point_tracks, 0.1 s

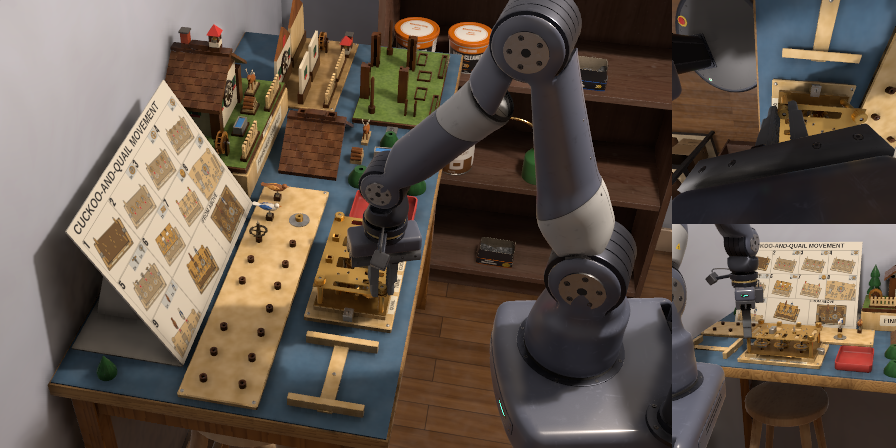R 76 104 1529, 0 76 65, -99 11 -13, 15. Camera 1160, 0 -76 -65
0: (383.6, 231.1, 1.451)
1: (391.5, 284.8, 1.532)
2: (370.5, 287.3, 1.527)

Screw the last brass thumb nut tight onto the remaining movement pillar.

0: (384.1, 231.2, 1.451)
1: (387.2, 287.7, 1.527)
2: (375.6, 284.6, 1.532)
